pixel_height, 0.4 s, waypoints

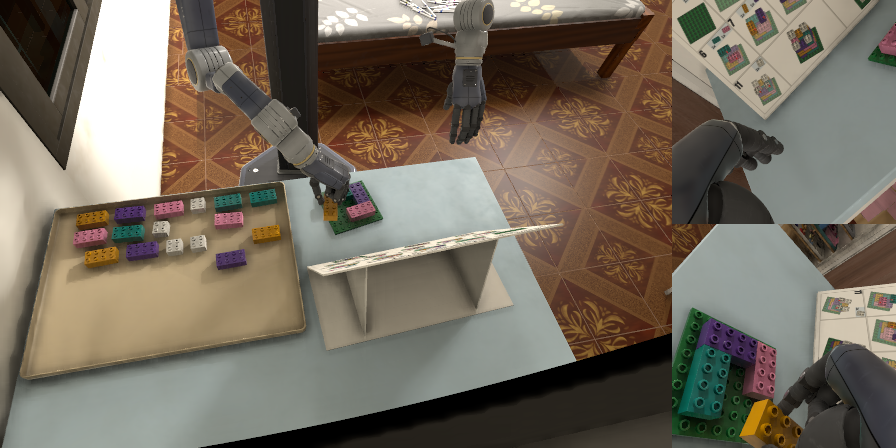R 16 761 563, 0 98 -21, 100 0 0, 14, tips 15 26 124, 15 66 126, 7 45 63, -10 42 56, -22 42 51. L 311 704 768, 0 100 0, -3 0 100, 96, tips 15 12 123, 21 -106 124, 4 -106 125, -12 -107 122, -28 -104 102. Base. Camera 836, 3 84 55, 100 -4 0

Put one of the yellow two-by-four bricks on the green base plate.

R336195071501466500486t504533487i506467486m500500501r500499501l500500500 L450121132500500500500t500500500i500500500m500500500r500500500 B500500500
